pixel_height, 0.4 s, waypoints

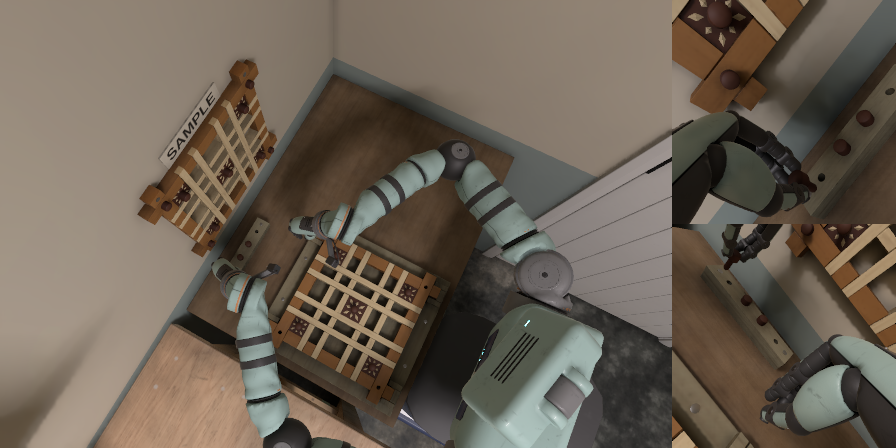R -77 1011 267, -3 100 0, -94 -3 33, 4, tips 12 30 105, 18 46 106, 4 47 106. L -248 1009 171, -4 100 3, 80 5 -60, 9, tips 12 -27 105, 18 -50 106, 4 -46 105. Base. Camera 1091, 0 96 28, 100 0 0

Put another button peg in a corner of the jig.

R261237076501499501519t500492499i500511499m500510500 L252302095500499500491t501496499i500502499m500501500 B500500500
